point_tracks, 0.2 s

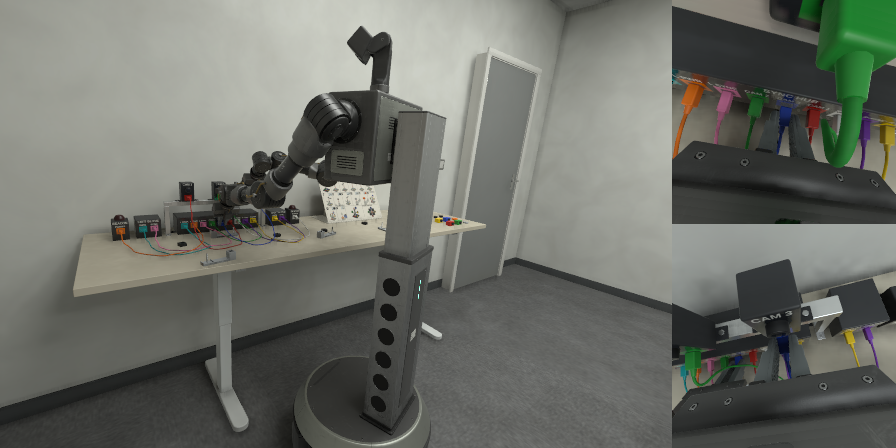R -418 -146 1560, -40 63 67, 82 -8 57, 15. L -537 -8 1506, -41 61 68, 82 -8 57, 15. Base. Camera 429, 6 -97 -23
0: (255.5, 175.4, 1.480)
1: (246.3, 193.4, 1.550)
2: (253.2, 193.2, 1.570)
10: (225.9, 204.8, 1.425)
11: (225.2, 221.1, 1.516)
12: (217.7, 221.6, 1.496)
base: (0.000, 0.000, 0.000)

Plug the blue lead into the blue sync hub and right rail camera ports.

0: (254.6, 175.5, 1.491)
1: (246.8, 193.1, 1.566)
2: (250.7, 193.0, 1.577)
10: (224.9, 204.5, 1.435)
11: (222.6, 220.5, 1.523)
12: (218.3, 220.9, 1.512)
